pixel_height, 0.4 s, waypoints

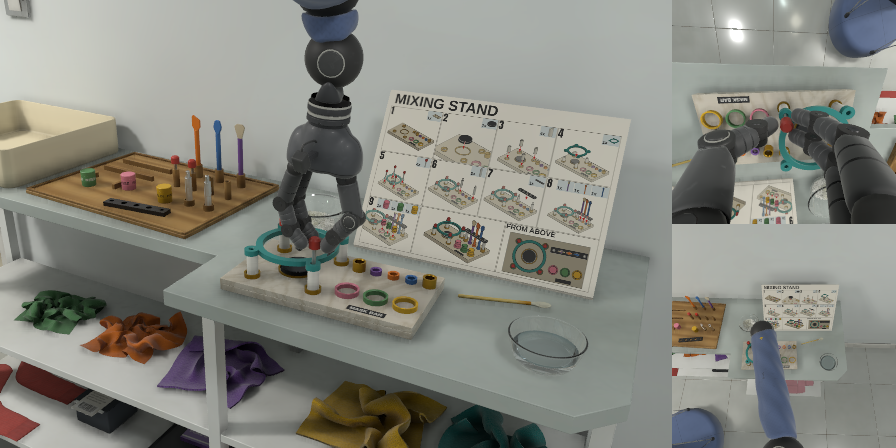R -15 403 883, -6 100 4, -87 -8 48, 14, tips 0 -19 177, 15 18 178, -15 17 179. Base. Camera 518, 1 40 92, 100 -3 0

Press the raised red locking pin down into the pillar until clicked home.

R317220141500500500502t500499500i500500500m500501499 B500500500
